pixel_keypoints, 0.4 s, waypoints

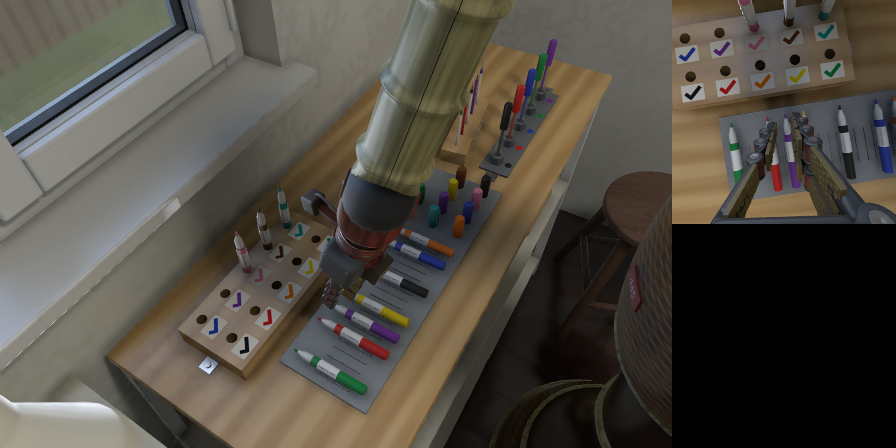R 3 103 815, -16 49 86, 64 -61 46, 19. Camera 755, -6 -65 -76

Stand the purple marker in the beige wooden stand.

R512544529509630509523602511
